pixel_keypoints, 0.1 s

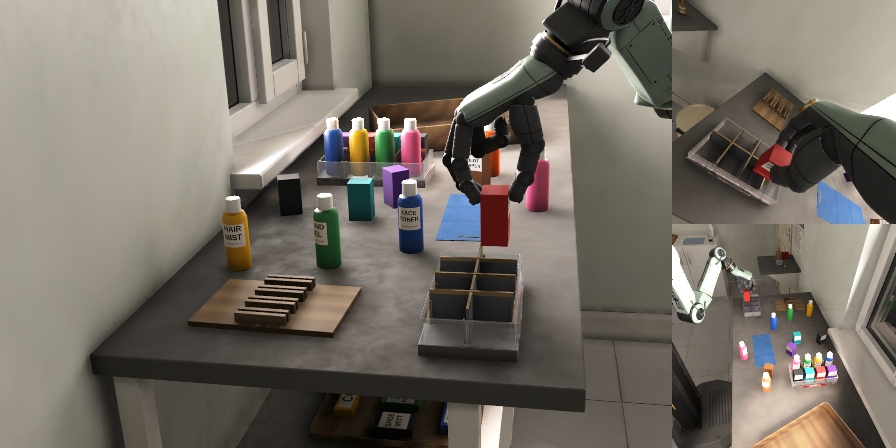R 197 -45 1033, 6 93 35, -97 -3 25, 29, tips 20 31 148, 30 79 150, 8 79 150, -13 52 68. Base. Camera 482, -6 -94 -34

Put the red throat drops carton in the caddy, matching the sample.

R658331505671473505643471501t501509498i499495499m500495498r500499500
